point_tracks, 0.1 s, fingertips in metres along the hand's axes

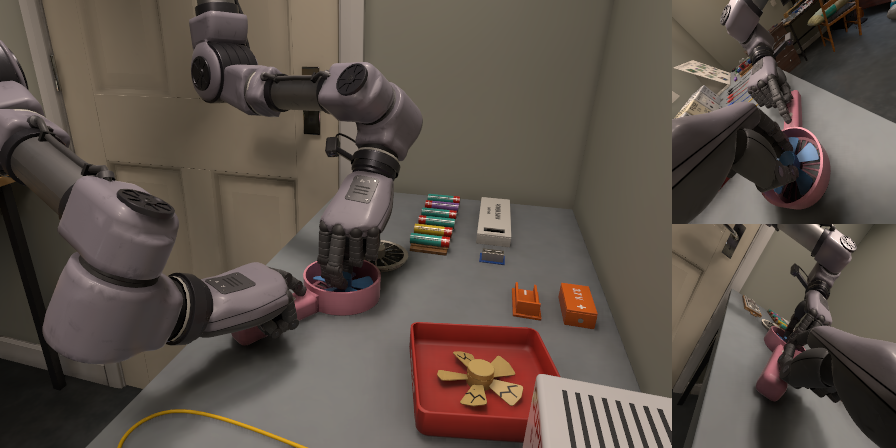R -76 128 567, 29 69 66, 63 -66 41, 0, tips 32 80 91, 26 110 121, 5 41 64, -11 38 58, -27 36 54. L 6 67 641, -4 93 37, 44 -31 84, 19, tips 15 -27 125, 22 -61 126, 5 -61 125, -12 -43 55, -28 -41 51. Base. Camera 343, 0 -92 -38
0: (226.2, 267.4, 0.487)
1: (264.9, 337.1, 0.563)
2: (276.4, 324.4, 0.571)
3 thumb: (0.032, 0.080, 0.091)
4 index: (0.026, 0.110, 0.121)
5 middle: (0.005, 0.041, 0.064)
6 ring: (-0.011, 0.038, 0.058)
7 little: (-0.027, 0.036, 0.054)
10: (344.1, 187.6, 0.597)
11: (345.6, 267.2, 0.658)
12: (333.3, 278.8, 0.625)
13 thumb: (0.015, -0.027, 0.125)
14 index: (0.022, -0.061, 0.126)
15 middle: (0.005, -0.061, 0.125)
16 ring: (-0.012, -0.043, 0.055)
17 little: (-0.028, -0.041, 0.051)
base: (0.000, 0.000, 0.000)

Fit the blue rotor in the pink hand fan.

0: (225.7, 272.8, 0.491)
1: (263.8, 342.2, 0.566)
2: (275.3, 329.6, 0.574)
3 thumb: (0.032, 0.070, 0.101)
4 index: (0.026, 0.108, 0.121)
10: (343.6, 187.5, 0.598)
11: (345.3, 266.8, 0.660)
12: (332.8, 278.6, 0.626)
13 thumb: (0.015, -0.027, 0.124)
16 ring: (-0.012, -0.042, 0.056)
17 little: (-0.028, -0.041, 0.050)
